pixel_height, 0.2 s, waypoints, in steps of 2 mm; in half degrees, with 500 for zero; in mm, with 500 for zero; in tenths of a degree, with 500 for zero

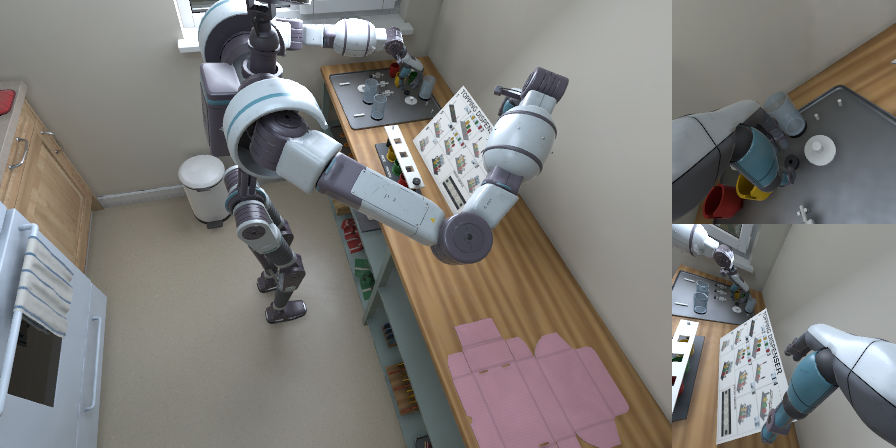R 576 782 927, 1 100 0, 34 0 94, 119, tips 21 -14 152, 30 130 154, 6 130 155. L 421 1111 1565, 0 100 0, -96 0 -28, 34, tips 21 -31 153, 30 -85 155, 6 -85 155. Base. Camera 2012, 6 83 56, 100 -7 0

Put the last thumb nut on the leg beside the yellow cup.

R501125615t500500500i500500500 L407085450501500500500t500500500i500500500m500500500 B500500500
